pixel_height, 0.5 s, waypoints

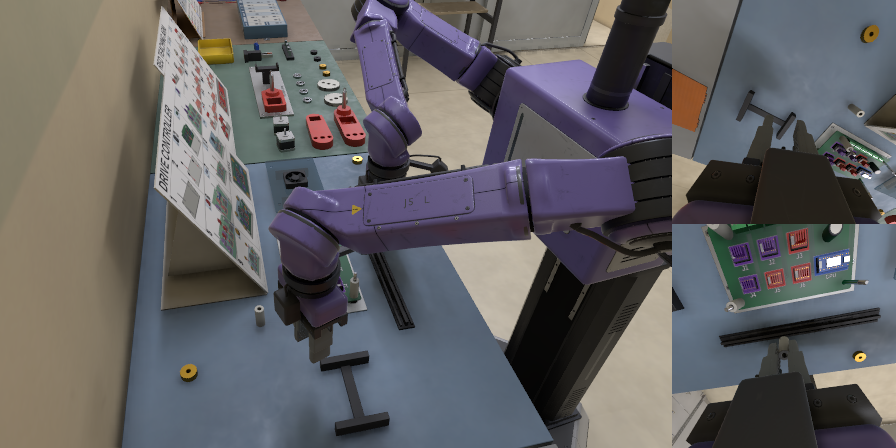R 99 588 695, 0 100 -1, -22 1 98, 15. L -18 565 425, 0 100 1, -54 -1 84, 31. Base. Camera 696, 2 64 77, 100 -3 0

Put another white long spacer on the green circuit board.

R332190121501500500485 L311340132 B500500500
